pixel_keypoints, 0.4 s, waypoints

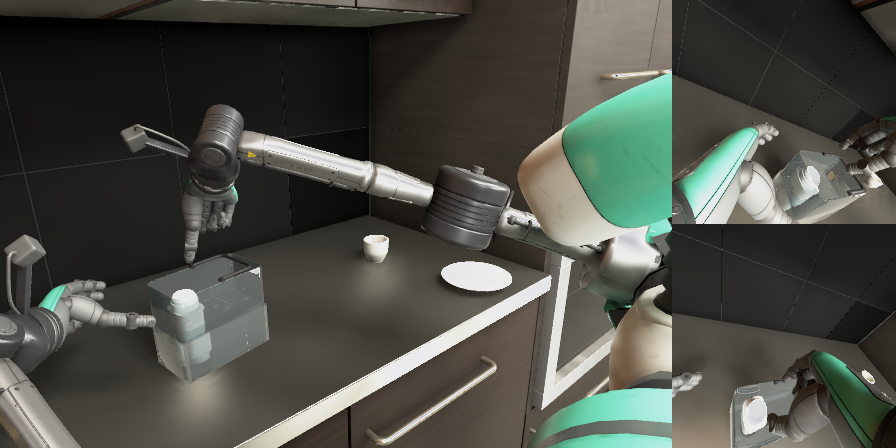R -226 33 742, -23 93 29, -19 -34 92, 31, tips 15 15 125, 15 79 126, 6 43 75, -10 41 66, -21 39 60. L -300 114 676, 62 12 78, 75 19 -63, 96, tips 15 28 114, 21 -122 114, 4 -123 115, -13 -123 111, -28 -116 93. Camera 467, -3 -95 -32

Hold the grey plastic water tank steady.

R358432488338549487342527493t500500500i500500500m500499500r500500500l500500500 L217630543324641539286606535t500500500i500500500m500500500r500500500l499498497
